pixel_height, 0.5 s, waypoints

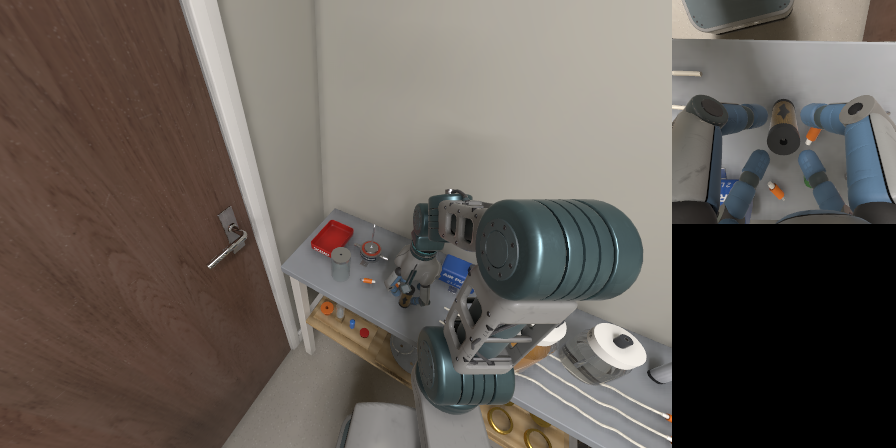R 199 641 390, 0 100 0, -24 0 97, 50, tips 0 -35 157, 35 0 158, 0 35 157, -35 0 158. Base. Camera 723, 0 71 70, 100 0 0

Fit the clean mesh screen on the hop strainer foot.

R412276137501500500501t500500500i500500500m500501500r500500500 B500500500
